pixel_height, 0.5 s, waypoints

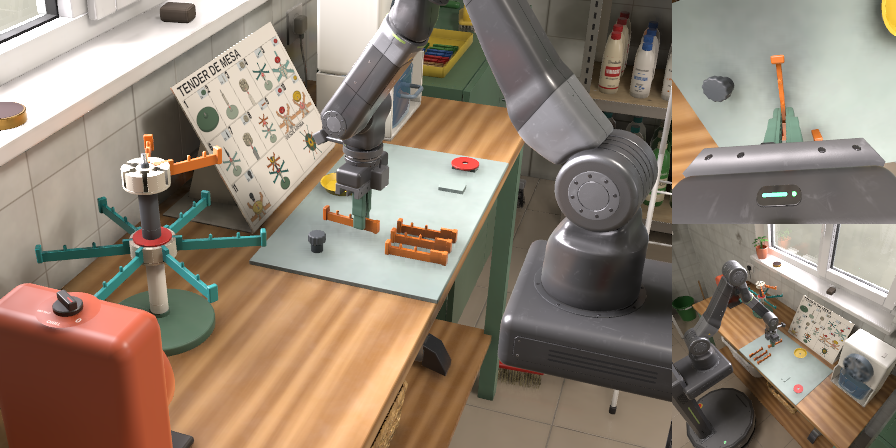R 50 815 1478, 0 100 0, 49 0 87, 5. Base. Camera 859, 0 49 87, 100 -1 0

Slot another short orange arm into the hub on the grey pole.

R346170146500498500495 B500500500
